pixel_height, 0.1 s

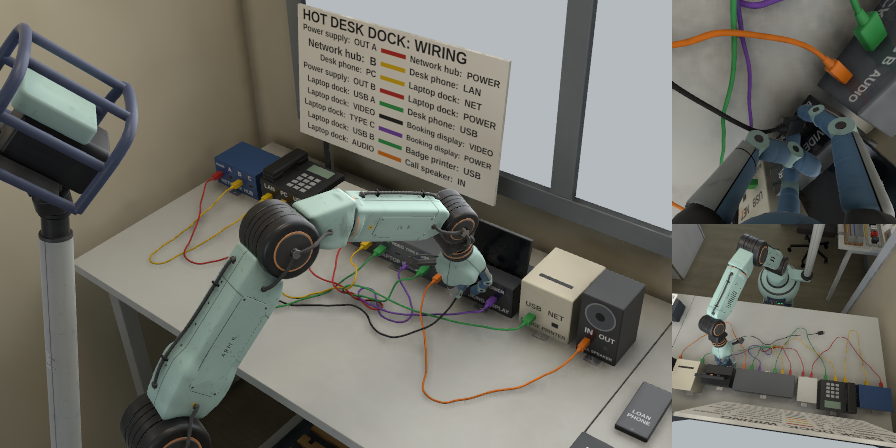R 183 1136 1328, 15 95 26, 59 -29 75, 34, tips 0 29 102, 24 13 151, -8 18 145. Base. Camera 1179, -4 58 81, 100 7 0

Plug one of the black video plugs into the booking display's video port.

R462295045500500500485t500500501i489500497m509499496
